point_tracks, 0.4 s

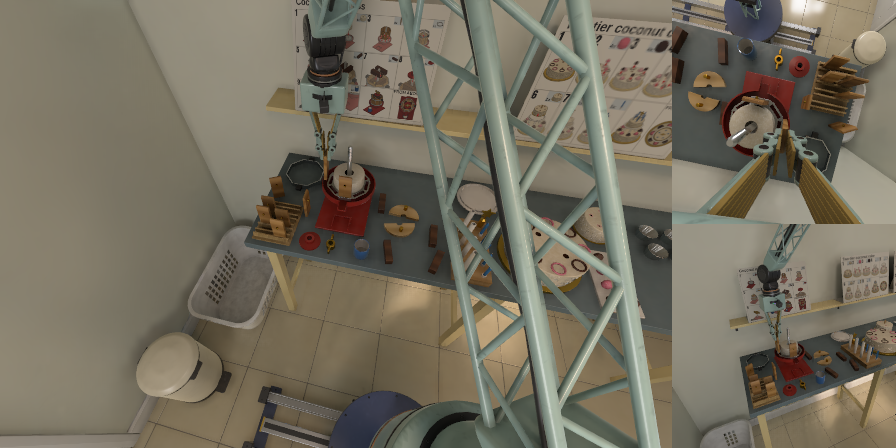R -32 -236 931, -1 61 79, -99 -12 8, 9. Base. Camera 844, 0 -59 -81
0: (324.5, 118.0, 0.835)
1: (329.5, 151.4, 0.929)
2: (320.9, 150.5, 0.932)
base: (0.000, 0.000, 0.000)

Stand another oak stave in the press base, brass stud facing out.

0: (329.4, 123.9, 0.855)
1: (332.8, 155.5, 0.951)
2: (327.0, 154.6, 0.953)
